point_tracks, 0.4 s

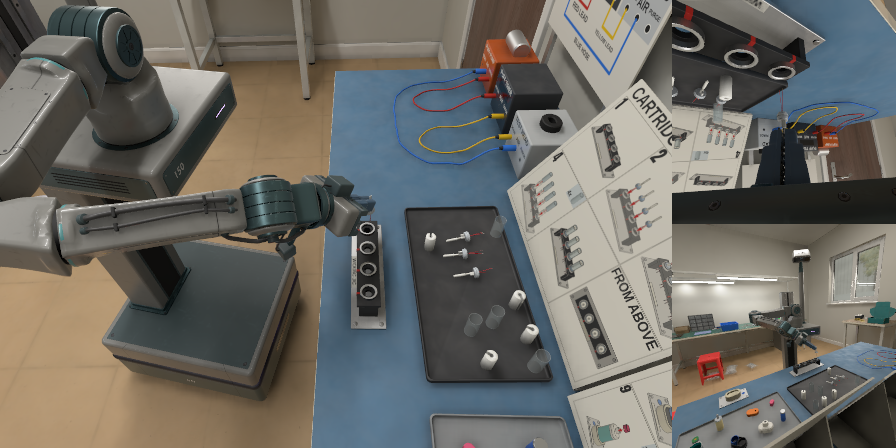R 52 -35 727, 64 -6 76, -66 -55 51, 1. Base. Camera 652, -4 -65 -76
0: (318.5, 204.4, 0.635)
1: (369.2, 206.0, 0.722)
2: (360.7, 199.5, 0.733)
base: (0.000, 0.000, 0.000)

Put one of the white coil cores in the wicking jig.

0: (317.1, 206.5, 0.638)
1: (367.3, 207.3, 0.725)
2: (359.3, 201.3, 0.735)
